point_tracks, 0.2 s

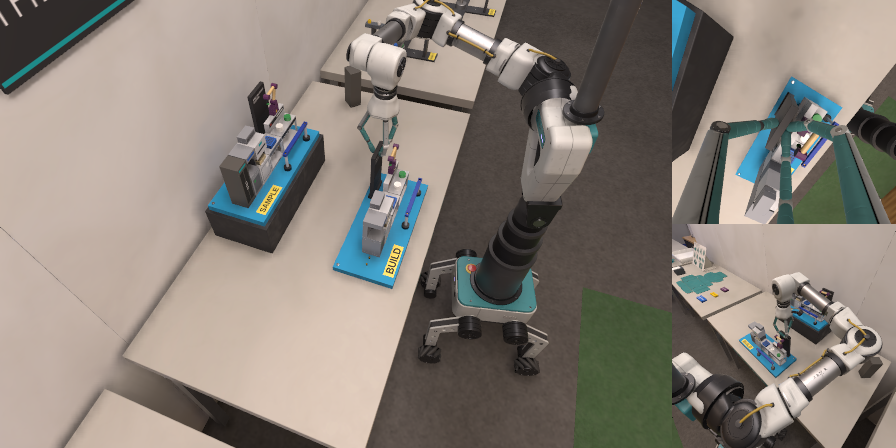R 126 -215 1271, 1 59 81, 93 29 -22, 10, tips 0 -16 199, 6 7 197, -6 7 197. Base. Camera 1084, -3 -60 -80
0: (381.2, 117.9, 1.174)
1: (373.0, 148.7, 1.274)
2: (382.8, 151.3, 1.268)
3: (0.000, -0.016, 0.199)
4: (0.006, 0.007, 0.197)
5: (-0.006, 0.007, 0.197)
base: (0.000, 0.000, 0.000)

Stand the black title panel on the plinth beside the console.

0: (381.3, 112.5, 1.160)
1: (372.9, 144.0, 1.261)
2: (383.2, 146.7, 1.254)
3: (0.000, -0.017, 0.199)
4: (0.007, 0.007, 0.197)
5: (-0.008, 0.007, 0.196)
